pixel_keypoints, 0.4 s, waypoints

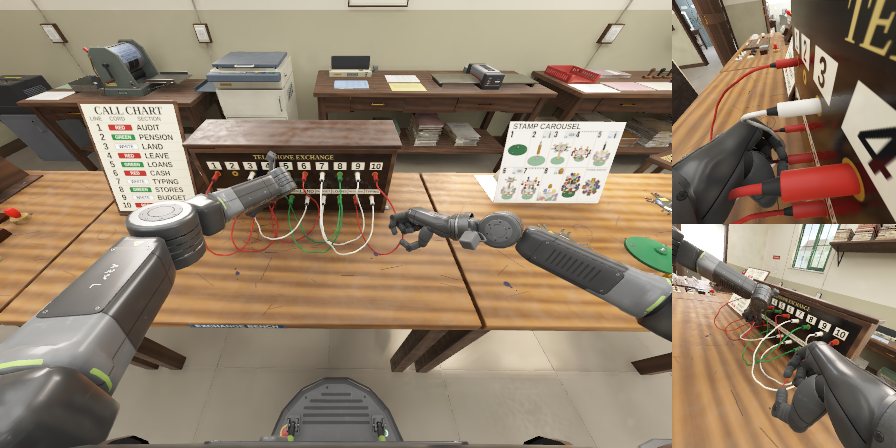R 156 40 583, -52 57 63, -53 -80 28, 7, tips 18 31 107, 18 63 108, 6 43 74, -10 40 66, -22 39 60. L -280 -63 797, -11 25 96, 98 -16 15, 0, tips 14 -37 106, 19 -53 108, 7 -45 62, -11 -43 56, -22 -42 51. Base. Head 0 46. Camera 610, 0 -68 -73

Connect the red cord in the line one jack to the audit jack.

R595480501563529499555513503t500500500i500500500m500500499r500500500l500500500 L413452505426470505417472503t505486492i503514492r500500500l500500500 B500500500
